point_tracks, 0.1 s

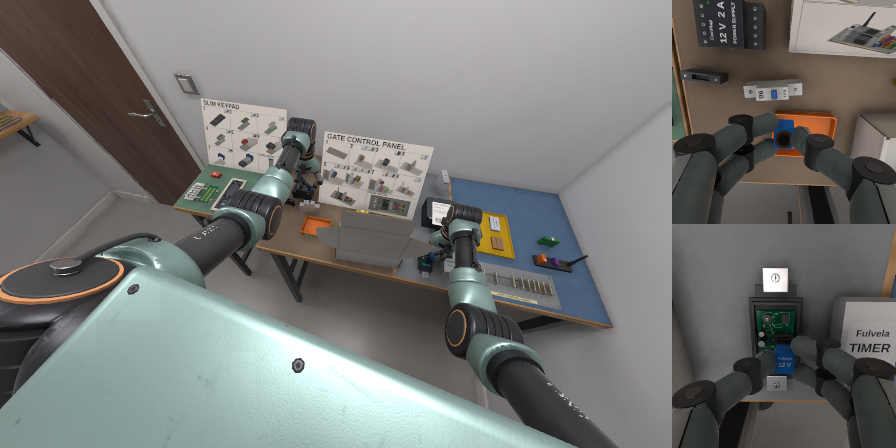R 349 112 810, 0 56 83, 98 15 -10, 10, tips 0 -14 145, 12 14 146, -12 13 146. L -100 -142 852, 0 56 83, 97 20 -13, 8, tips 0 13 145, 12 -12 145, -12 -12 146. Base. Camera 1695, 0 -56 -83
0: (445.3, 237.2, 0.711)
1: (427.3, 253.4, 0.812)
2: (435.9, 254.8, 0.809)
3: (0.000, -0.014, 0.145)
4: (0.012, 0.014, 0.146)
5: (-0.012, 0.013, 0.146)
10: (305.4, 160.8, 0.753)
11: (312.4, 186.4, 0.850)
12: (305.3, 185.1, 0.854)
13: (0.000, 0.013, 0.145)
14: (0.012, -0.012, 0.145)
15: (-0.012, -0.012, 0.146)
base: (0.000, 0.000, 0.000)

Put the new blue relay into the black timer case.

0: (443.8, 238.8, 0.720)
1: (427.8, 254.9, 0.820)
2: (433.4, 255.8, 0.819)
3: (0.000, -0.007, 0.143)
4: (0.012, 0.009, 0.144)
5: (-0.012, 0.008, 0.144)
10: (305.4, 160.7, 0.753)
11: (311.4, 186.2, 0.851)
12: (306.4, 185.3, 0.854)
13: (0.000, -0.014, 0.130)
14: (0.012, 0.010, 0.134)
15: (-0.012, 0.012, 0.134)
